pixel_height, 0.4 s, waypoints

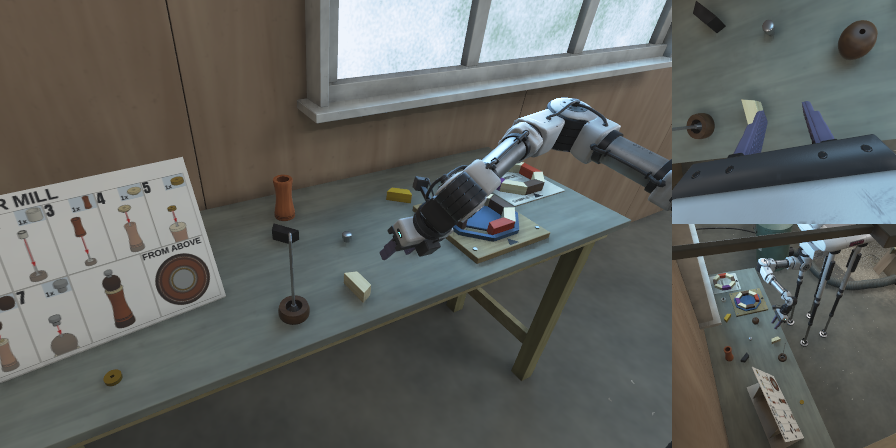R 139 522 665, -33 85 42, 88 11 46, 50. Base. Camera 617, 1 57 82, 100 -2 0

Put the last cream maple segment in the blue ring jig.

R367266082508490491501 B500500500
